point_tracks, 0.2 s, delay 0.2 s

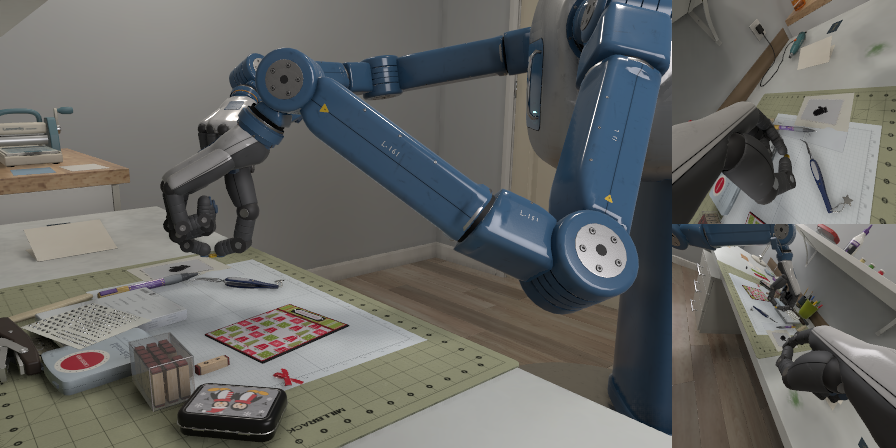R -204 -83 1200, -3 100 8, -22 7 -97, 0, tips 47 110 134, 41 156 172, 7 57 91, -14 53 84, -31 53 77. L -180 49 826, 0 98 22, 100 1 -7, 0, tips 24 -52 155, 26 -79 158, 9 -63 96, -14 -58 86, -31 -58 77. Camera 284, -1 -98 -22
0: (238.4, 125.7, 1.190)
1: (239.4, 183.5, 1.209)
2: (235.8, 183.6, 1.190)
3: (0.047, 0.110, 0.134)
4: (0.041, 0.156, 0.172)
5: (0.007, 0.057, 0.091)
6: (-0.014, 0.053, 0.084)
7: (-0.031, 0.053, 0.077)
10: (206.4, 174.1, 0.800)
11: (217.3, 257.0, 0.825)
12: (203.7, 256.8, 0.826)
13: (0.024, -0.052, 0.155)
14: (0.026, -0.079, 0.158)
15: (0.009, -0.063, 0.096)
16: (-0.014, -0.058, 0.086)
17: (-0.031, -0.058, 0.077)

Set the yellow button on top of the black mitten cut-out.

0: (238.5, 125.6, 1.190)
1: (239.5, 183.5, 1.209)
2: (235.8, 183.5, 1.190)
4: (0.041, 0.155, 0.173)
10: (182.5, 171.5, 0.876)
11: (191.7, 247.5, 0.901)
12: (179.3, 246.9, 0.903)
13: (0.024, -0.056, 0.153)
14: (0.027, -0.074, 0.156)
17: (-0.030, -0.058, 0.077)
